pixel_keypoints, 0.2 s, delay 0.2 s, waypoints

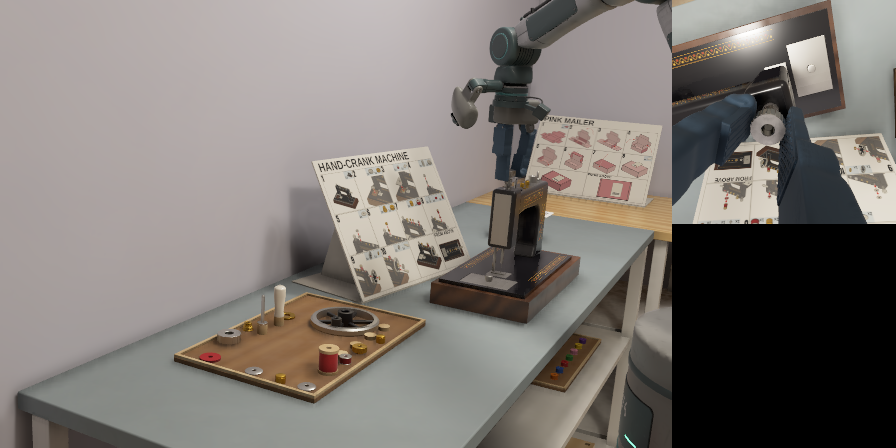R 335 -99 1628, -4 98 22, -87 7 -48, 24. Base. Camera 521, 5 -97 -23

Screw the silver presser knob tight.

R670334506673425496655421518 B501500500
